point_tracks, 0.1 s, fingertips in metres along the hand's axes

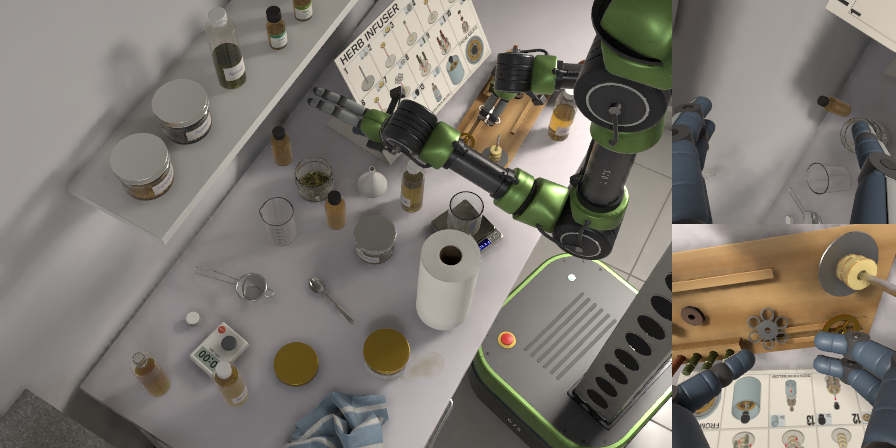R 361 -264 1858, -14 39 91, -55 73 -40, 49, tips 0 -34 130, 12 33 131, -12 33 132. L 6 -213 1595, -71 -32 63, 54 33 78, 126, tips 0 75 145, 12 -74 147, -12 -74 147. Base. Camera 1588, -5 -49 -87
0: (511.9, 77.2, 1.749)
1: (501.3, 96.4, 1.872)
2: (487.0, 117.0, 1.844)
3 thumb: (0.000, -0.034, 0.130)
4 index: (0.012, 0.033, 0.131)
5 middle: (-0.012, 0.033, 0.132)
10: (384.1, 128.9, 1.519)
11: (357.3, 129.3, 1.651)
12: (317.1, 97.0, 1.538)
13 thumb: (0.000, 0.075, 0.145)
14 index: (0.012, -0.074, 0.147)
15 middle: (-0.012, -0.074, 0.147)
base: (0.000, 0.000, 0.000)

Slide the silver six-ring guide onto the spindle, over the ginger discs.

0: (511.6, 81.1, 1.789)
1: (499.7, 98.9, 1.913)
2: (483.4, 117.4, 1.885)
